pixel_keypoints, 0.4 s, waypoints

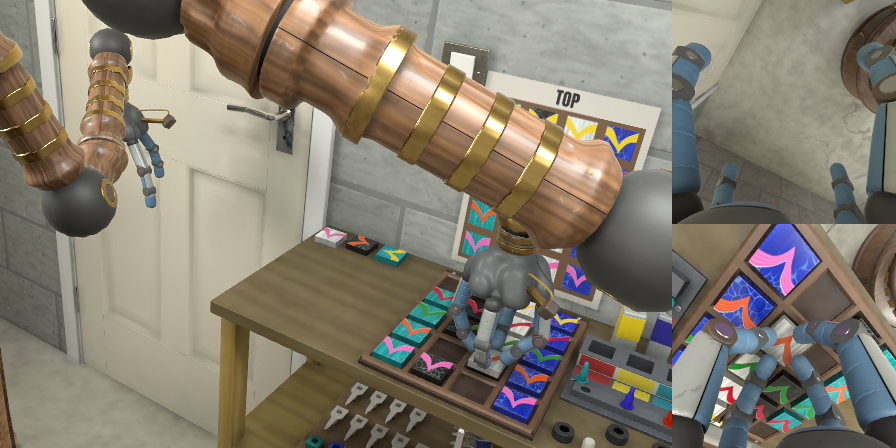R 240 193 1055, -10 89 44, -85 -30 43, 32, tips 0 -25 177, 28 0 179, 0 26 178, -26 -1 178. L -464 -87 1446, -10 89 44, 78 34 -52, 195, tips 0 110 179, 110 0 179, 0 -110 179, -110 0 179. Base. Camera 1461, 10 -89 -44

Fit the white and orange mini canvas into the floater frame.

R667591505663695508640682502t500510495i481500490m500483490r518501491 L280358500314462500252415500 B500500500
